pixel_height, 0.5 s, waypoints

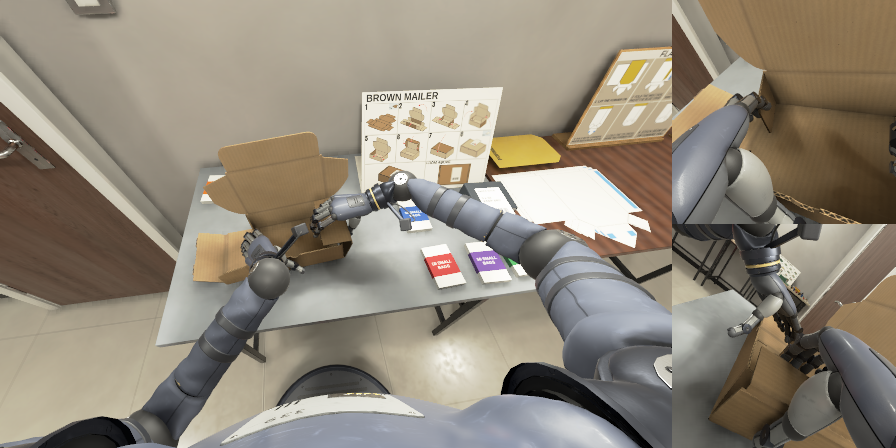R -17 554 373, -47 88 -11, -86 -48 -19, 79, tips 15 -8 124, 21 85 125, 4 86 125, -12 88 122, -27 86 109. L -148 587 334, 23 90 37, 78 5 -62, 96, tips 15 37 105, 20 -130 107, 3 -130 108, -12 -131 104, -31 -125 83. Base. Head -6 54. Camera 628, 0 81 59, 100 0 0

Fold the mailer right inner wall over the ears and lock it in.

R331233070498500510466t502547499i499480498m500492499r500498500l500501500 L280251042500500499500t501501499i482492489m519518505r500499500l500500500 B500500500 E501500
